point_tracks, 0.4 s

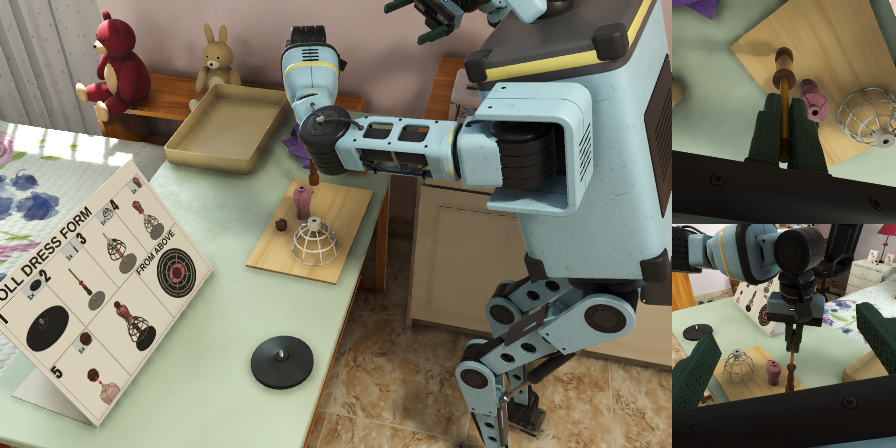R 156 -447 1482, -81 44 -38, -58 -70 41, 110. L -56 -221 1522, 1 75 66, 44 59 -68, 7. Base. Camera 1040, -2 -75 -66
0: (445.3, 5.0, 1.528)
1: (423.5, 39.3, 1.455)
2: (387.1, 5.6, 1.509)
10: (308.9, 79.5, 1.443)
11: (313.2, 129.4, 1.513)
12: (308.2, 123.5, 1.531)
base: (0.000, 0.000, 0.000)

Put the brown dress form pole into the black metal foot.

0: (445.3, 4.9, 1.527)
1: (423.6, 39.2, 1.454)
2: (387.2, 5.5, 1.508)
10: (326.4, 81.6, 1.378)
11: (329.8, 132.4, 1.452)
12: (324.4, 128.3, 1.464)
